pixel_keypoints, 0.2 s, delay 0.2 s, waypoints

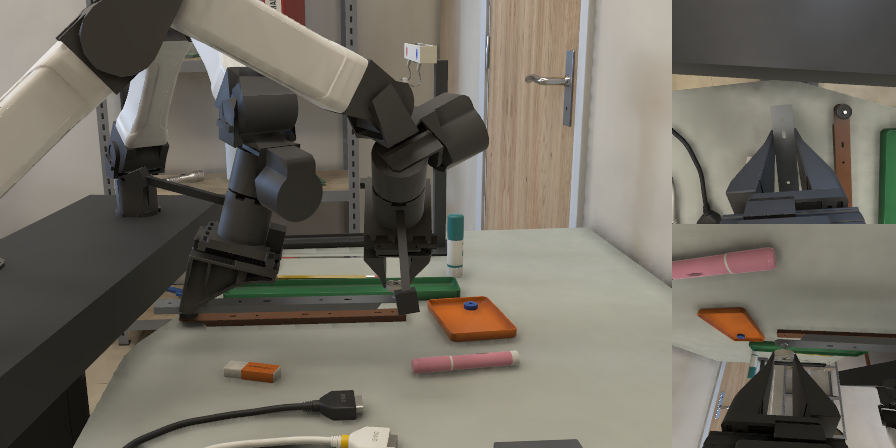R 71 66 933, 5 51 86, -100 -1 6, 24. L -175 89 936, -25 94 24, -3 -25 97, 26. Camera 382, -2 -97 -25

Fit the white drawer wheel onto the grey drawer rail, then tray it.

R561507501575584501543583500 L374468501355603497350620502
